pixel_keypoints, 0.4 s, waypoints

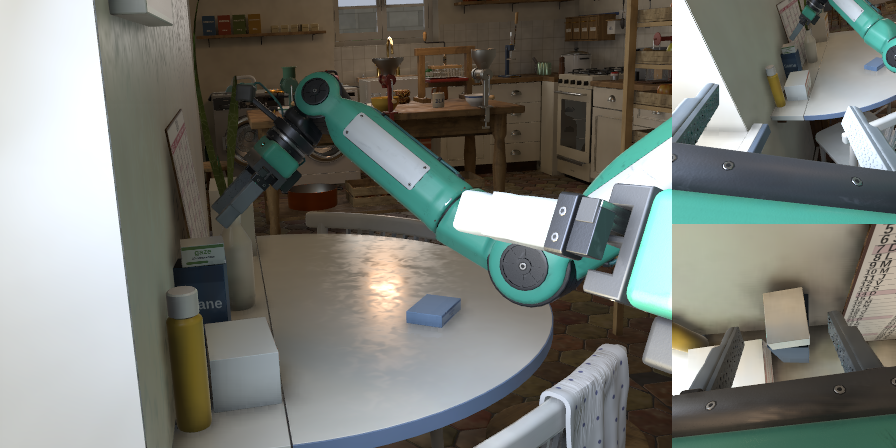R -158 -18 1052, -68 73 1, -22 -22 95, 75. L 122 11 394, -44 -12 89, 85 27 45, 110. Camera 1222, -5 -97 -23

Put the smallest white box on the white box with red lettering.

R424441503368545504364521504 L901598501806573501633479500
